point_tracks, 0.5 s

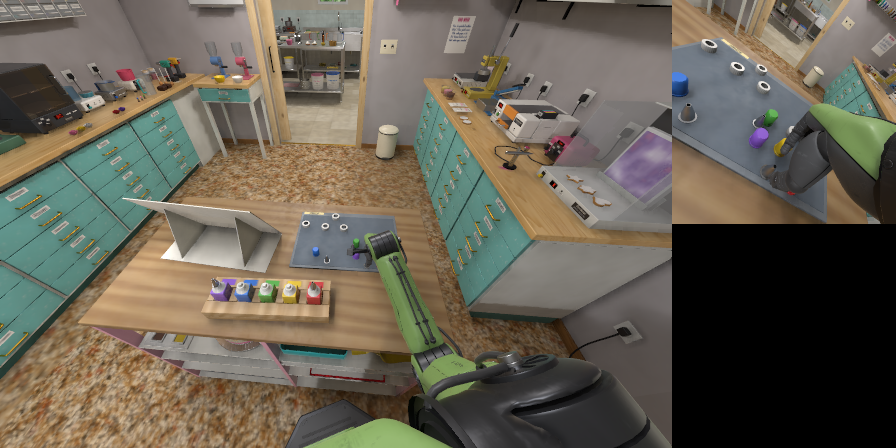R 114 117 788, 0 70 72, 8 -71 70, 16, tips 15 25 125, 15 69 125, 7 43 74, -10 40 66. Base. Head -17 46. Camera 710, 0 -70 -72
0: (371.3, 233.7, 0.702)
1: (367.5, 260.6, 0.775)
2: (367.3, 252.2, 0.800)
3: (0.015, 0.025, 0.125)
4: (0.015, 0.069, 0.125)
5: (0.007, 0.043, 0.074)
6: (-0.010, 0.040, 0.066)
base: (0.000, 0.000, 0.000)
head: (-0.301, 0.801)

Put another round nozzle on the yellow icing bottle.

0: (370.5, 237.5, 0.716)
1: (366.9, 263.5, 0.790)
2: (366.6, 255.2, 0.815)
5: (0.006, 0.042, 0.073)
